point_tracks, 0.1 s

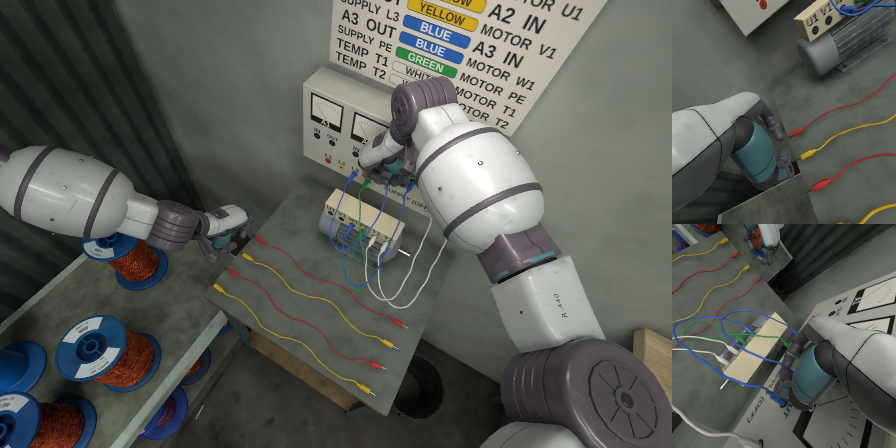R 132 -98 768, 42 46 79, -82 -19 55, 0, tips 27 46 132, 28 67 134, 9 56 78. L -271 47 896, -8 52 85, -51 71 -49, 7, tips 24 -39 133, 26 -78 135, 8 -55 93. Base. Camera 879, 8 -53 -85
0: (374.9, 149.2, 0.674)
1: (395.1, 182.1, 0.762)
2: (387.4, 181.1, 0.773)
3: (0.027, 0.046, 0.132)
4: (0.028, 0.067, 0.134)
5: (0.009, 0.056, 0.078)
10: (227.6, 216.6, 0.794)
11: (233.2, 243.9, 0.889)
12: (239.7, 236.5, 0.902)
13: (0.024, -0.039, 0.133)
14: (0.026, -0.078, 0.135)
15: (0.008, -0.055, 0.093)
base: (0.000, 0.000, 0.000)

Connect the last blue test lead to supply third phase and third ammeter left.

0: (376.8, 147.4, 0.680)
1: (396.6, 180.7, 0.768)
2: (388.9, 179.7, 0.779)
3: (0.026, 0.061, 0.125)
4: (0.030, 0.055, 0.126)
10: (228.6, 216.0, 0.797)
11: (234.0, 243.3, 0.892)
12: (240.5, 236.1, 0.905)
14: (0.026, -0.079, 0.135)
